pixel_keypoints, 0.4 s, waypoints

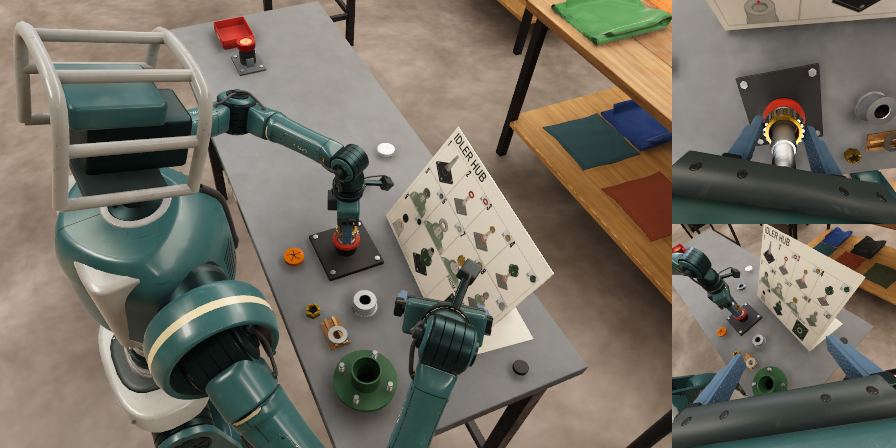R 166 129 905, 14 -9 99, 98 17 -13, 110. L 25 10 1323, -1 65 76, -1 76 -65, 55. Base. Camera 1108, 1 -64 -77

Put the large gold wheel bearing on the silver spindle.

R606649500 L511458508510528510510494506 B500500500
